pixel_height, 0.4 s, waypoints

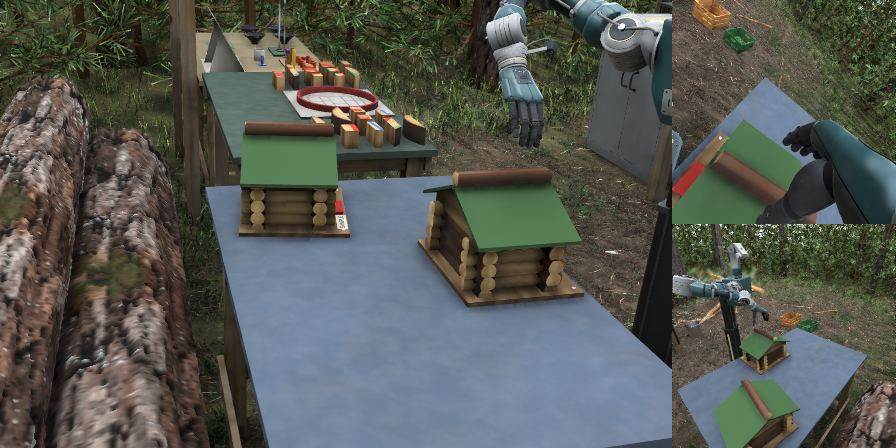R 418 471 1570, -2 100 -2, 26 -2 -97, 90, tips 15 -6 125, 21 99 126, 4 99 126, -13 99 122, -27 96 106. Base. Camera 789, 2 41 91, 100 -4 0

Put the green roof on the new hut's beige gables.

R521133319500500500501t500500500i500500500m500500500r500500500l499503498 B500500500
